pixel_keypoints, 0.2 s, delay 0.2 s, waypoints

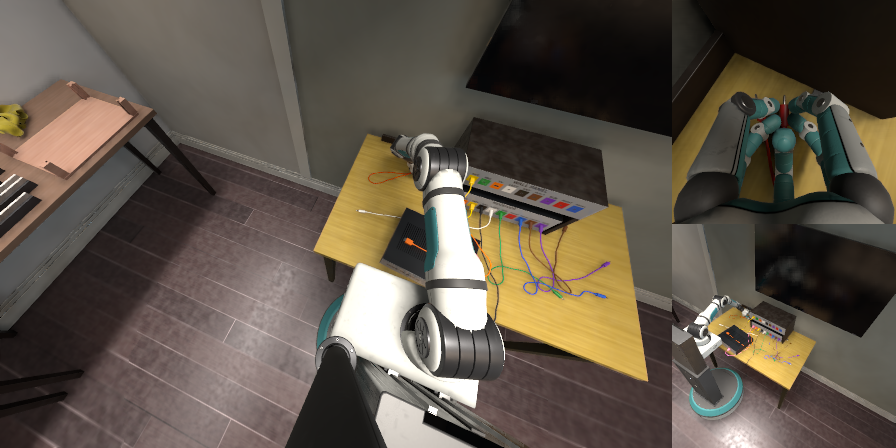R 438 -247 1051, 71 24 66, -51 82 26, 20, tips 0 -22 147, 22 -7 146, 10 6 145, 12 -17 93, -9 -5 143. Base. Camera 1637, 0 -42 -91

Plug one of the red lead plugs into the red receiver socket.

R583387436596402443593410439i500500500m487490490r500500501l513507490 B501500500
